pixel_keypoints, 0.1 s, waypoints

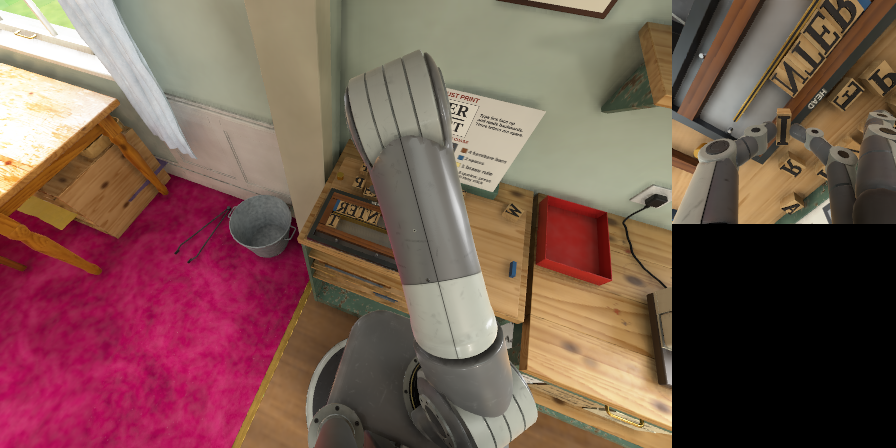R 191 -57 938, -1 45 89, -23 -87 44, 16, tips 0 -22 176, 30 114 166, 0 18 178, -30 120 161. Base. Camera 878, 0 -50 -87

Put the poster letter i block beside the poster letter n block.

R564448496558482500553477491t500502500i500505495m500497499r500500500 B500500500
